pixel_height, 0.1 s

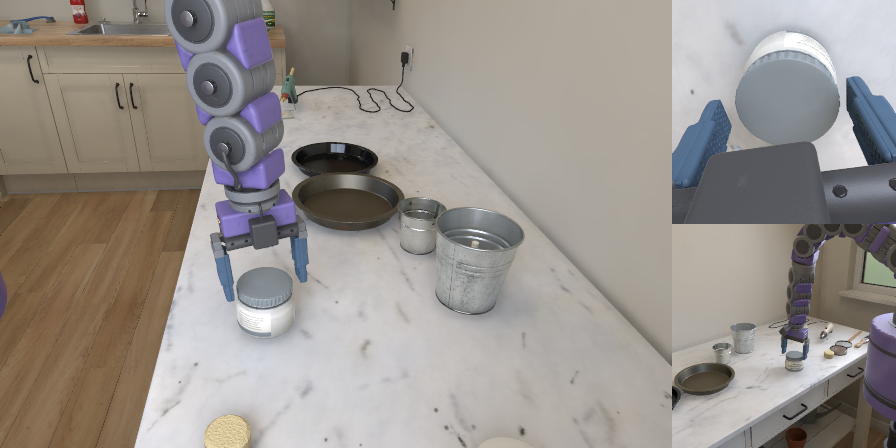R -88 411 561, 7 100 -1, -93 6 -37, 94. Base. Camera 487, 1 49 87, 100 -3 0

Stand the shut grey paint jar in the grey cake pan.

R265280073498458498500 B500500500
